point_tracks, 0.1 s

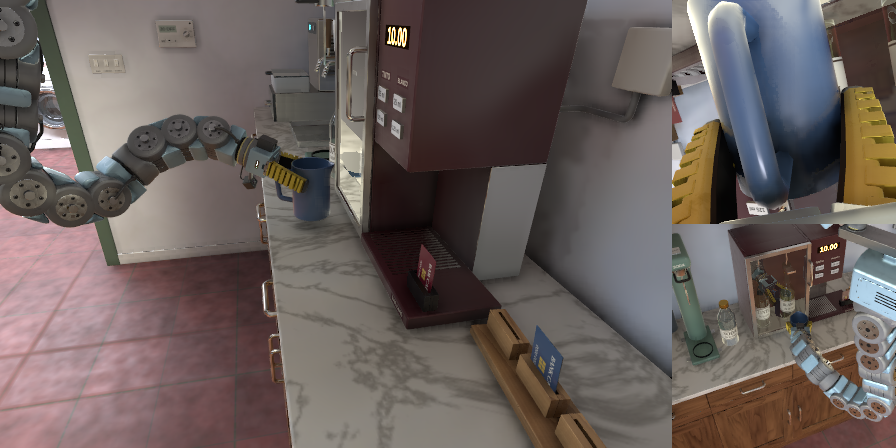R -56 -100 885, 92 38 2, 17 -45 88, 76. Base. Camera 433, 0 -89 -46
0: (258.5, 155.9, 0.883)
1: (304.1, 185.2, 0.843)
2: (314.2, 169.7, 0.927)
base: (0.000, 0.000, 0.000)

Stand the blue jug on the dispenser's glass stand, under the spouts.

0: (262.3, 161.6, 0.844)
1: (311.9, 190.2, 0.815)
2: (319.0, 177.0, 0.881)
